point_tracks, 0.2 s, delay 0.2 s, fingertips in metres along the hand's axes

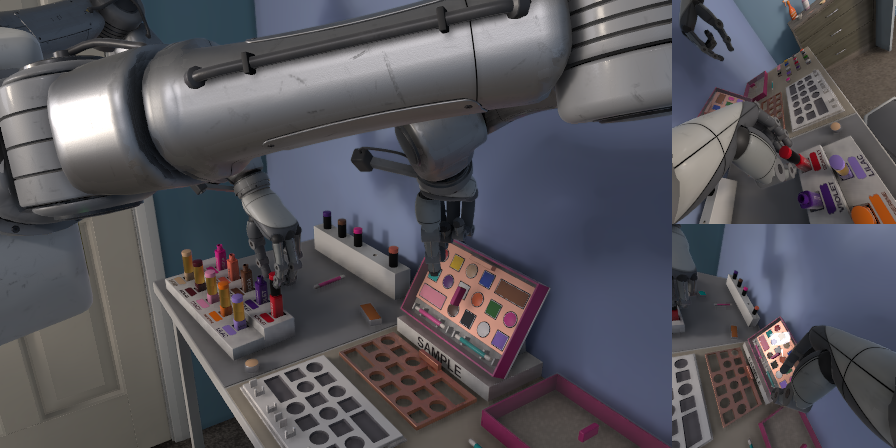R 137 45 809, 3 92 39, 37 -37 85, 14, tips 15 30 134, 16 72 136, 7 47 80, -11 43 71. L -110 90 1059, 2 92 39, -71 -26 66, 24, tips 15 -31 134, 26 -71 135, 7 -71 135, -11 -43 71. Camera 614, -3 -92 -39
0: (440.3, 171.8, 0.762)
1: (433.5, 262.0, 0.795)
2: (439.3, 251.6, 0.823)
3 thumb: (0.015, 0.030, 0.134)
4 index: (0.016, 0.072, 0.136)
5 middle: (0.007, 0.047, 0.080)
6 ring: (-0.011, 0.043, 0.071)
10: (268.3, 210.7, 1.012)
11: (264.8, 269.8, 1.074)
12: (280.8, 277.8, 1.045)
13 thumb: (0.015, -0.031, 0.134)
14 index: (0.026, -0.071, 0.135)
15 middle: (0.007, -0.071, 0.135)
16 ring: (-0.011, -0.043, 0.071)

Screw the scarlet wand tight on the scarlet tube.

0: (440.7, 171.8, 0.762)
1: (433.9, 262.0, 0.795)
2: (439.6, 251.7, 0.823)
3 thumb: (0.015, 0.029, 0.134)
4 index: (0.016, 0.071, 0.136)
10: (267.7, 210.6, 1.012)
11: (264.5, 269.8, 1.074)
12: (281.3, 277.3, 1.046)
14 index: (0.026, -0.072, 0.135)
16 ring: (-0.011, -0.044, 0.071)
